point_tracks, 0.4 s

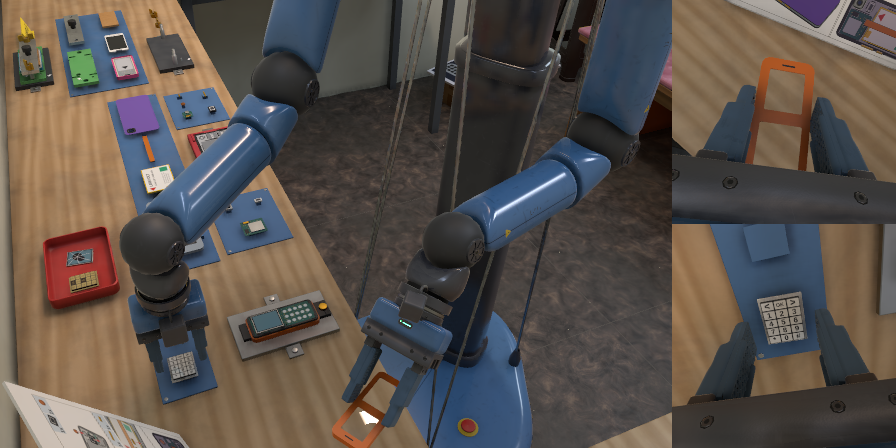R -226 188 928, -2 74 68, 93 -23 28, 51. L 44 221 787, -45 89 -4, -81 -39 43, 47. Base. Camera 796, 1 -76 -66
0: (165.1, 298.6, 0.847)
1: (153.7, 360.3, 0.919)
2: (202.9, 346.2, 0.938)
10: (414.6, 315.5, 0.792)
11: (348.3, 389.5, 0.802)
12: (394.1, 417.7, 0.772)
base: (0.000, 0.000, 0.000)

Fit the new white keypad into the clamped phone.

0: (167.2, 306.9, 0.858)
1: (160.9, 365.5, 0.932)
2: (198.5, 354.7, 0.947)
10: (414.7, 315.6, 0.792)
11: (351.6, 391.6, 0.799)
12: (390.7, 415.7, 0.774)
